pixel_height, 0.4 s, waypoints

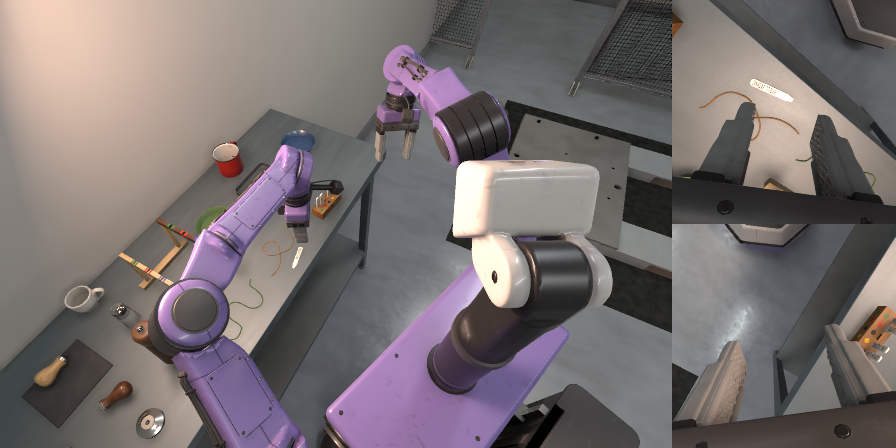R 132 645 672, -5 95 -31, -97 -12 -21, 64. L -98 709 487, 0 100 0, 2 0 -100, 46. Base. Camera 870, -2 82 58, 100 2 0

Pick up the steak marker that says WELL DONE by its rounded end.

R364162178476538499500 L298232128500435500500 B500500500
